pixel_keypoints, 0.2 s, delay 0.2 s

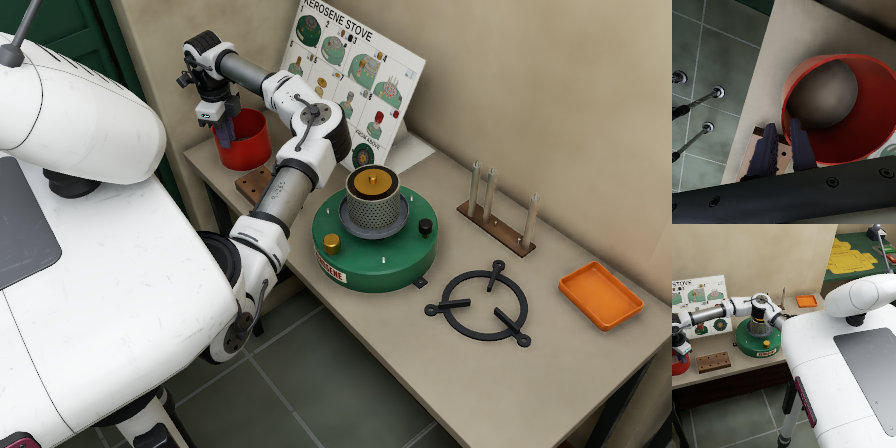R -243 -190 1406, 8 68 73, 30 -71 63, 16. Base. Camera 1773, -8 -68 -73

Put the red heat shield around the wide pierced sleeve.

R380307501390378505394369498 B500500500
